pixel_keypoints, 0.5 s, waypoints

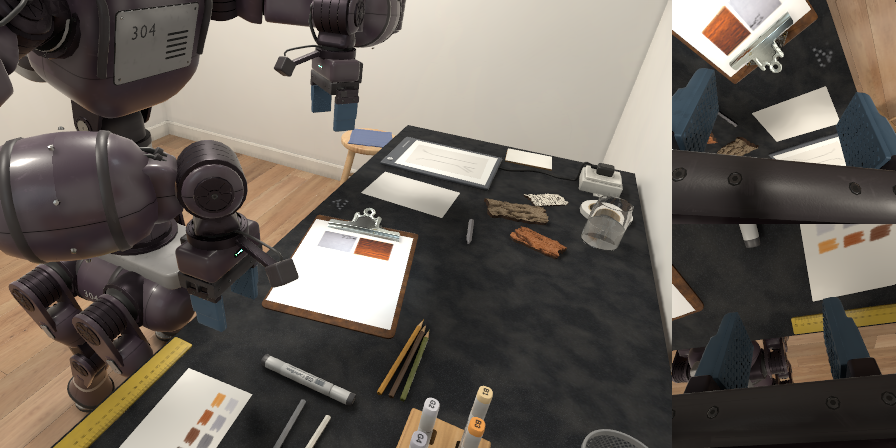R -138 100 575, -2 85 52, -44 46 -77, 56. L -7 -202 827, -6 84 53, -41 -51 76, 94. Camera 530, 6 -84 -54

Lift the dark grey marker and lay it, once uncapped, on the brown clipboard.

R433559582454638569424693575 L527257492496348469550369517
